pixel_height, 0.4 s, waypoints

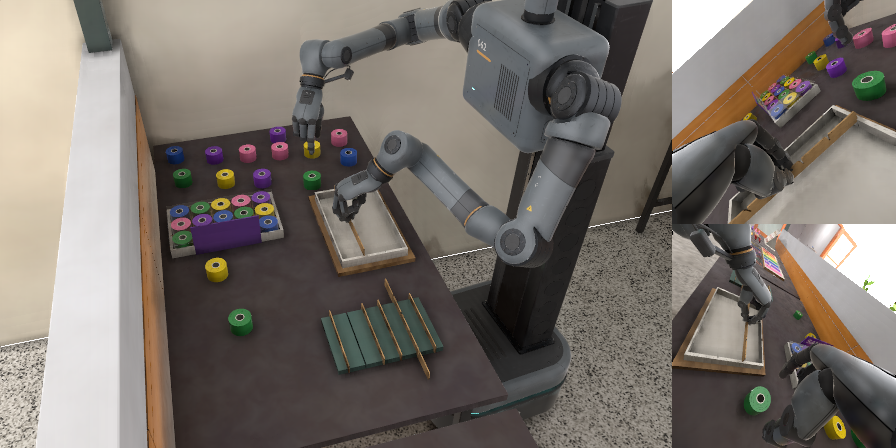R -73 869 1368, 0 100 1, -30 1 -95, 41, tips 17 7 124, 27 85 125, 6 44 75, -13 40 67. L 20 943 1149, -6 100 -2, 99 6 16, 0, tips 17 -42 123, 24 -55 124, 6 -53 124, -13 -42 57. Base. Camera 997, -1 65 76, 100 1 0

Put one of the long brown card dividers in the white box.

R312140128500500500499t500500500i500500500m500500499r500500499 L349214050501500500501t506466481i499518491m500517490r500500500 B500500500
